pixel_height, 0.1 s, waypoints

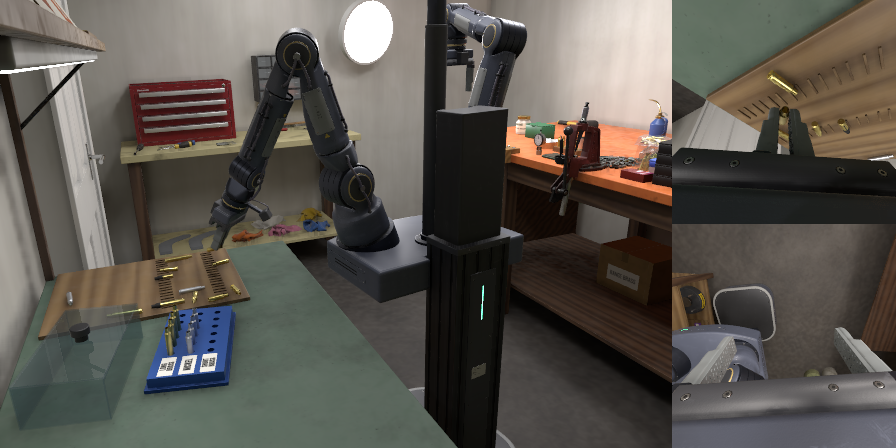R 379 139 1771, 0 100 0, 88 0 48, 110. L -329 476 1309, -45 88 14, -30 0 -95, 10. Base. Camera 547, -1 31 95, 100 4 0

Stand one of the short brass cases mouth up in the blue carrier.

R453088408500500500500 L217244071498506495490 B500500500
